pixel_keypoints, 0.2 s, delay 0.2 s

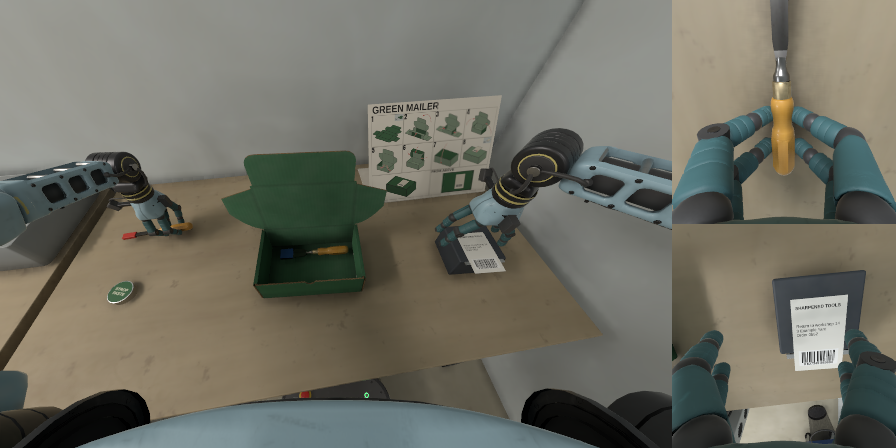R 311 25 516, 0 56 83, 100 0 0, 112, tips 19 -66 131, 19 66 131, -19 66 131, -19 -66 131. L -486 10 668, 1 61 79, -16 -78 60, 12, tips 19 13 130, 19 -16 131, -19 -17 131, -19 16 131. Base. Head 0 52. Camera 564, 0 -61 -79

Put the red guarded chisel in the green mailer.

R665465499t500500500i500500499m500499499r500501499 L314436391344482402342490411t500479489i500531481m500535479r500466480 B500500500
